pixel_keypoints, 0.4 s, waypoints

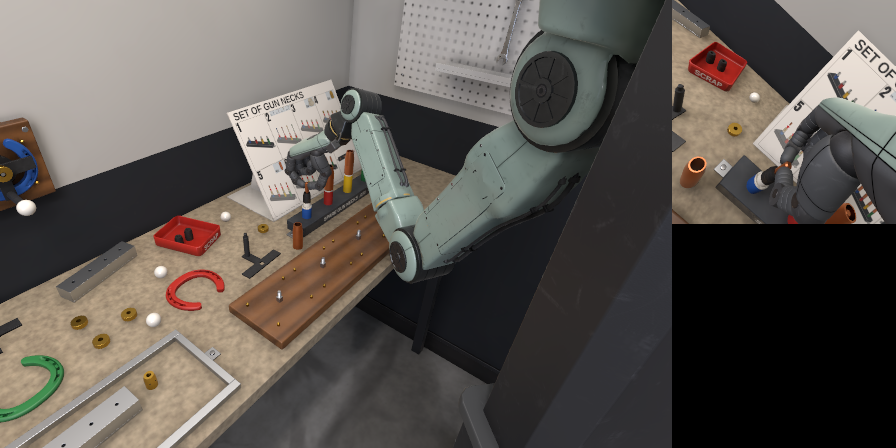R -73 -91 1048, -4 82 58, -87 -31 38, 0, tips 22 43 128, 25 67 131, 8 54 76, -13 51 68. Base. Camera 644, 5 -82 -57

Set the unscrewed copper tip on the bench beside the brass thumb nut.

R470377497476444499465441497t501506497i501493497m500500500r500499500 B500500500
